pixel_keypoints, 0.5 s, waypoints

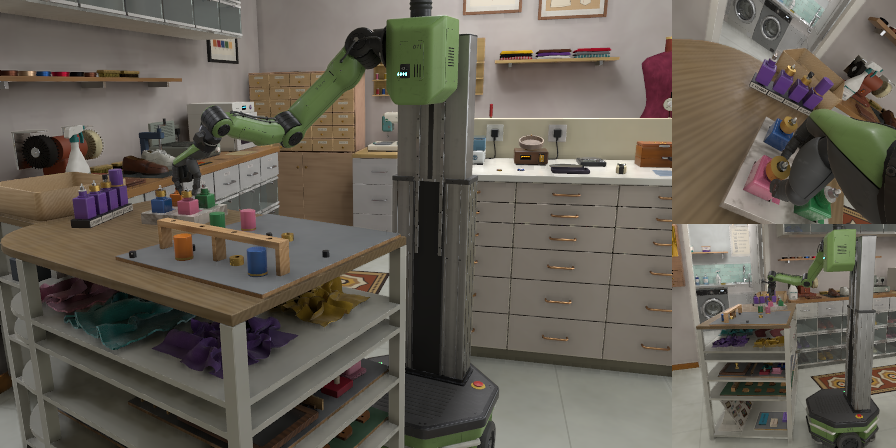R -422 -94 1629, 1 97 23, -91 -8 41, 17, tips 15 25 124, 15 70 125, 7 43 71, -10 40 64. Base. Camera 1260, -2 -97 -24

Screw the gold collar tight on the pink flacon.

R349386500355450501349449498t483509500i516491500m500500499r500500500 B500500500
